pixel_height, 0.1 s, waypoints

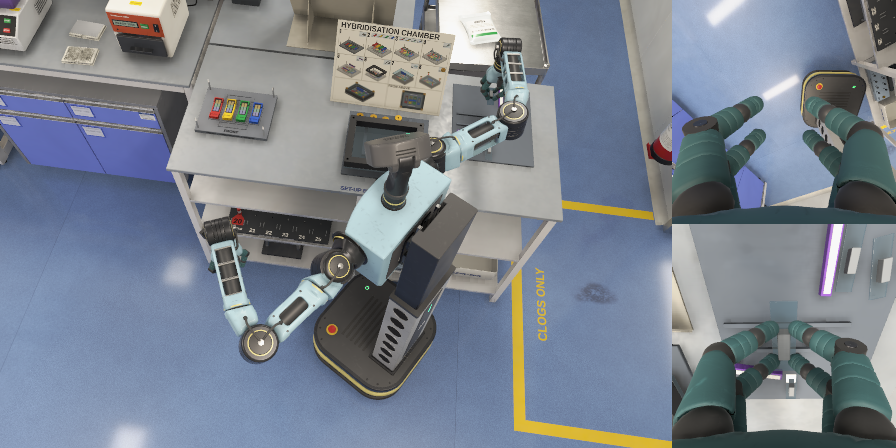R 610 1543 1403, 1 100 1, 99 0 -12, 8, tips 19 -12 131, 19 12 131, -19 12 131, -19 -12 131. L -265 1498 678, 0 100 0, 63 0 78, 38, tips 19 27 131, 19 -27 131, -19 -27 131, -19 27 131. Base. Camera 1660, 2 88 48, 100 -3 0

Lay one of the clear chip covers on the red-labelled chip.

R494107119499500501492t500505498i500492497m500492497r500508497 L230266162500500500499t500499499i500499500m500499500r500500500 B500500500
